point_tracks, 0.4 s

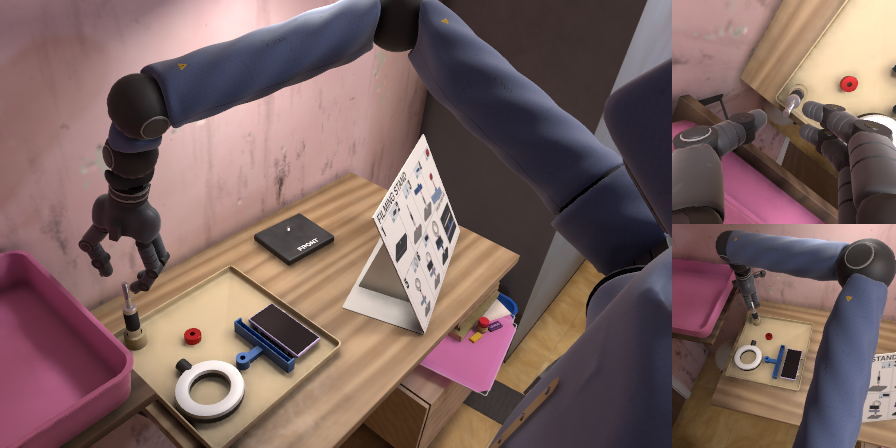R -385 88 959, -29 74 60, 95 31 7, 40, tips 0 -32 177, 15 30 178, -15 30 178. Base. Camera 851, 8 -81 -58
0: (125.6, 222.4, 0.887)
1: (106.3, 266.6, 0.957)
2: (138.4, 276.7, 0.961)
3: (0.000, -0.032, 0.177)
4: (0.015, 0.030, 0.178)
5: (-0.015, 0.030, 0.178)
base: (0.000, 0.000, 0.000)

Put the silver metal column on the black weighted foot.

0: (114.8, 248.3, 0.929)
1: (111.5, 296.1, 1.000)
2: (138.1, 300.3, 0.997)
3: (0.000, -0.029, 0.177)
4: (0.015, 0.028, 0.178)
5: (-0.015, 0.029, 0.179)
base: (0.000, 0.000, -0.001)
